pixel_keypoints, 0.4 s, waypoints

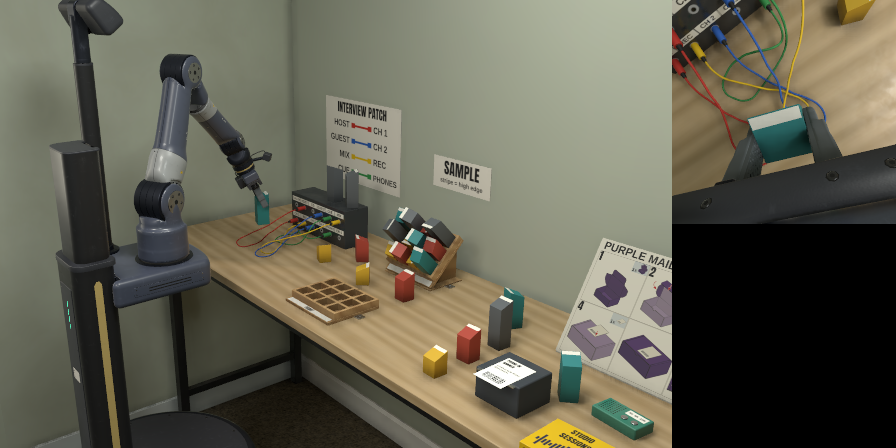R -243 -74 2483, 40 82 41, 31 30 -90, 40. Base. Camera 884, -1 -95 -31

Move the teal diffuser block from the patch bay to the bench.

R394444487410488484412494487
